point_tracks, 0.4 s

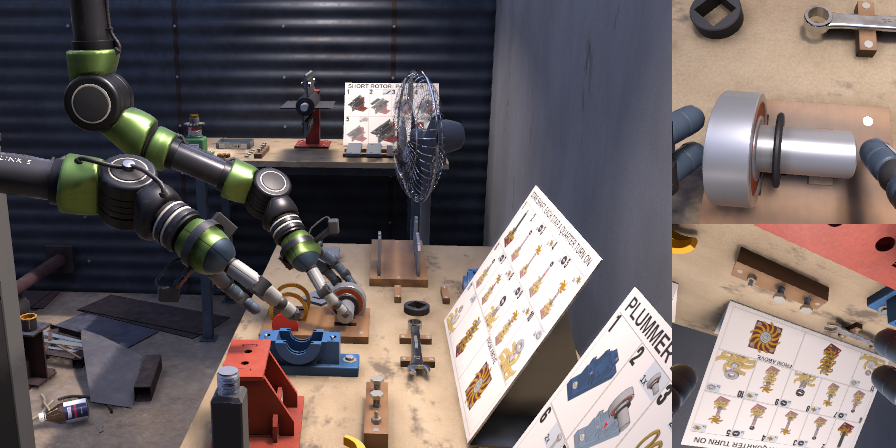R -84 105 979, 68 64 35, -43 -3 90, 102, tips 0 -60 145, 12 59 147, -12 59 147. L 13 132 1374, 64 73 22, -6 34 -94, 90, tips 0 54 146, 12 -53 147, -12 -53 147. Base. Camera 1350, 0 -96 -27
0: (201.6, 245.3, 0.937)
1: (287.9, 309.5, 0.924)
2: (254.5, 297.5, 1.034)
3: (0.000, -0.060, 0.145)
4: (0.012, 0.059, 0.147)
5: (-0.012, 0.059, 0.147)
10: (299.4, 247.5, 1.348)
11: (340.7, 308.3, 1.323)
12: (343.8, 282.8, 1.426)
13: (0.000, 0.054, 0.146)
14: (0.012, -0.053, 0.147)
15: (-0.012, -0.053, 0.147)
base: (0.000, 0.000, 0.000)

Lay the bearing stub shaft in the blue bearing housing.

0: (201.5, 245.2, 0.937)
1: (287.8, 309.5, 0.924)
2: (254.4, 297.4, 1.034)
3: (0.000, -0.060, 0.146)
10: (299.5, 253.8, 1.351)
11: (340.5, 315.7, 1.322)
12: (343.8, 287.8, 1.433)
13: (0.000, 0.058, 0.145)
14: (0.012, -0.057, 0.146)
15: (-0.012, -0.057, 0.146)
